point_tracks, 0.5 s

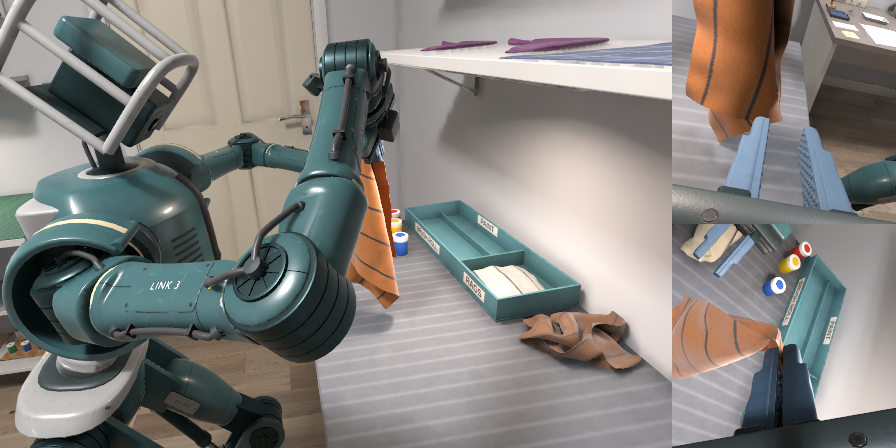R 65 -117 705, 23 33 92, 36 -90 23, 2. L 6 1 885, 9 65 -75, -99 10 -4, 24. Base. Camera 498, -7 -92 -39
0: (362.5, 110.0, 0.595)
1: (372.7, 157.5, 0.702)
2: (377.2, 146.0, 0.708)
10: (332.7, 189.0, 0.975)
11: (327.3, 224.6, 0.884)
12: (348.4, 222.6, 0.886)
base: (0.000, 0.000, 0.000)

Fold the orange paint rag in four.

0: (362.5, 110.0, 0.595)
1: (372.9, 157.0, 0.703)
2: (377.0, 146.5, 0.707)
